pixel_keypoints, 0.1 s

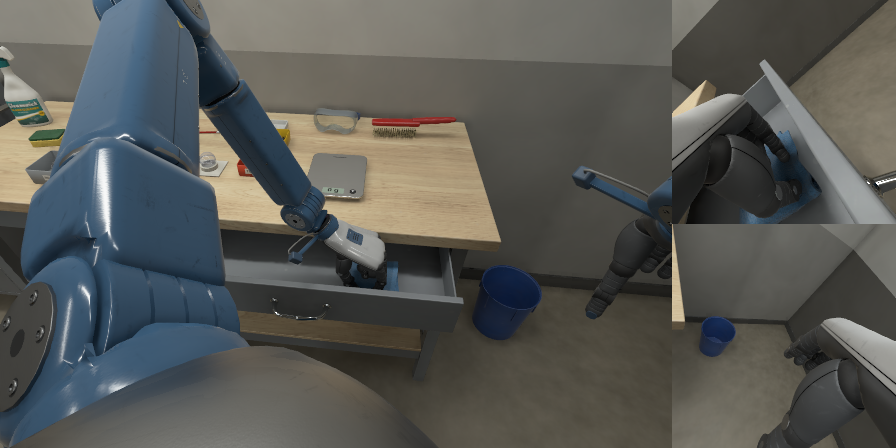R 457 93 584, 0 75 66, 79 -41 46, 136, tips 21 -16 175, 30 148 177, 6 149 178, -18 150 173, -40 147 146. L 73 163 924, 12 73 67, -97 -5 23, 15, tips 21 -41 176, 21 -93 179, 9 -61 104, -14 -57 94, -31 -56 83. Camera 1497, 0 -75 -67

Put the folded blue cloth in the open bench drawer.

R824502501758621501799551501 L526548501520593503538596500t500511501i499495500m500500501r500500500l501500501
